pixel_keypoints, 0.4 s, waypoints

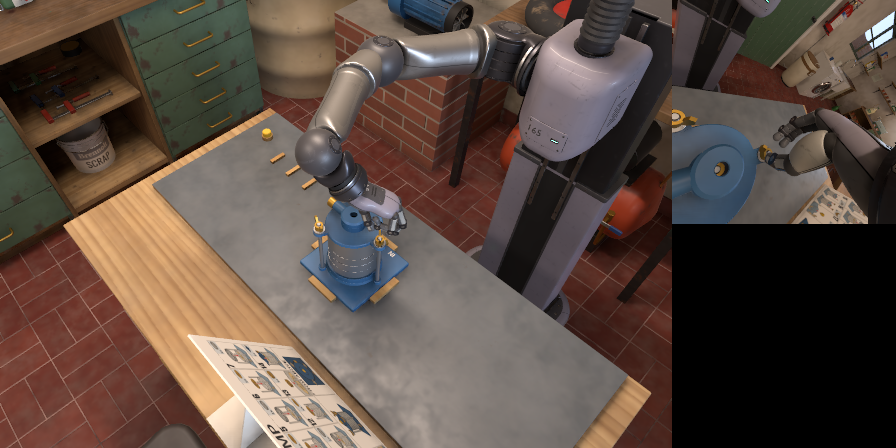R 78 5 887, 3 63 78, 98 12 -14, 17, tips 13 24 105, 20 54 105, 6 54 105, -8 33 55. Base. Camera 1755, -3 -62 -78

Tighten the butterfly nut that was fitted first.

R546440511532507510555511510t501500500i500499500m500500500r500500499 B500500500
